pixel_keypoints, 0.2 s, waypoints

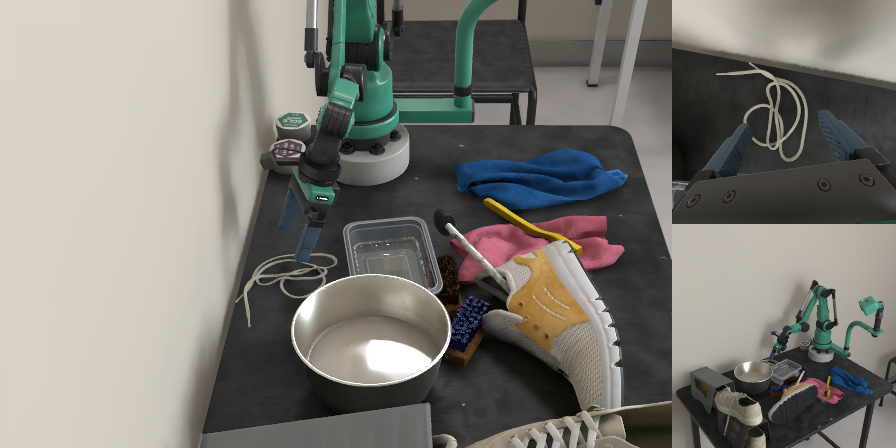R -56 16 1241, -31 83 46, -30 -55 78, 72. Camera 1572, -5 -79 -61

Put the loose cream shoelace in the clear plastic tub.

R481430510465568514450509513
